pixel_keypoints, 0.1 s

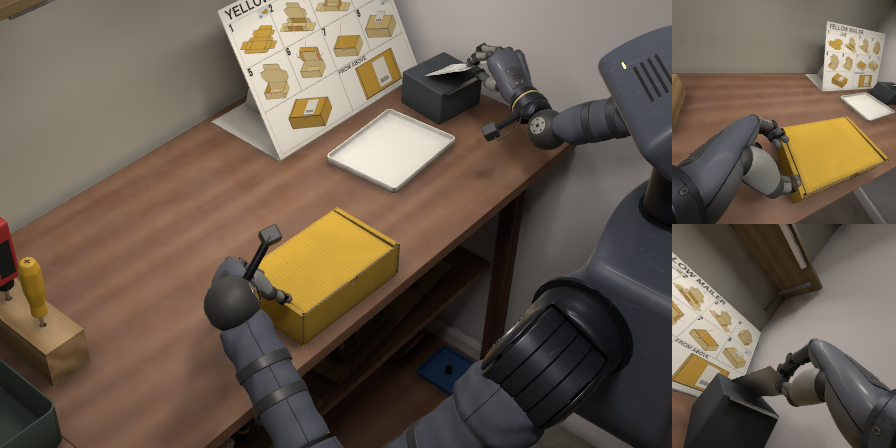R 268 -302 2067, -40 -20 89, -18 -94 -29, 0, tips 16 44 123, 24 53 125, 9 54 125, -10 41 57, -22 41 51. L -100 96 1628, 52 24 82, 71 41 -57, 51, tips 15 -14 125, 23 -80 125, 6 -79 125, -10 -40 66, -21 -39 59. Base. Camera 1227, 1 -76 -64

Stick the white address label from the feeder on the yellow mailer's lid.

R673254482638256483637241483t503521489i497487494m496487493r500500500l500501499 L384557505445609502418572503t501499500i500501500m501501500r500500500l500500500 B500500500
